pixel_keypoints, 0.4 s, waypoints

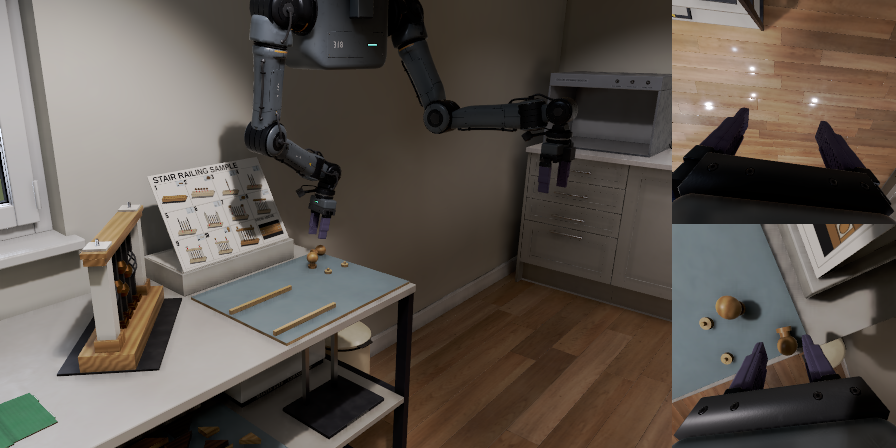R -62 30 1935, -18 97 18, -56 -25 79, 50. L 613 -109 1608, 0 95 30, 74 -20 64, 94. Camera 698, 0 -95 -30

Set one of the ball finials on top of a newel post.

R489462504489517504477509503 L719378500
